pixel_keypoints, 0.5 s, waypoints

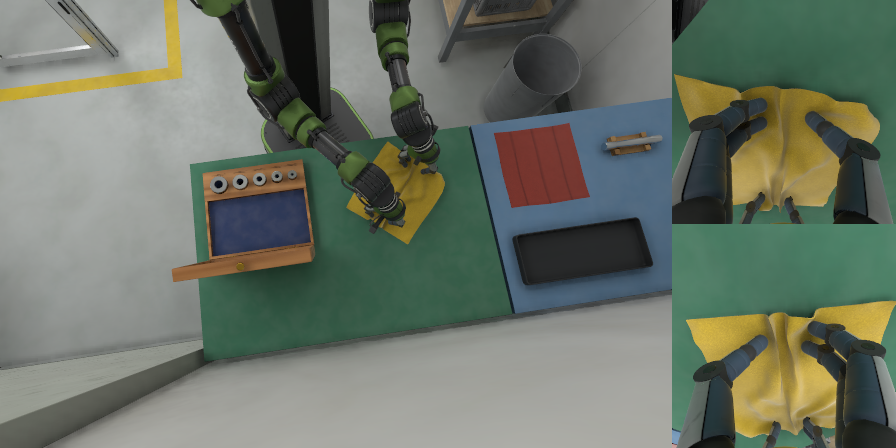R 144 -21 1120, 0 20 98, -85 -52 10, 40, tips 0 -27 146, 12 34 147, -12 26 147. L 245 -181 1153, 0 20 98, 85 52 -10, 42, tips 0 32 146, 12 -26 146, -12 -26 147. Base. Camera 1111, 0 -20 -98

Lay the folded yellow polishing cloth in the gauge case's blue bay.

R552474501552493502541484500t500511500i500491500m500489499 L586390501583417502571406501t500490499i500508500m500508500 B500500500
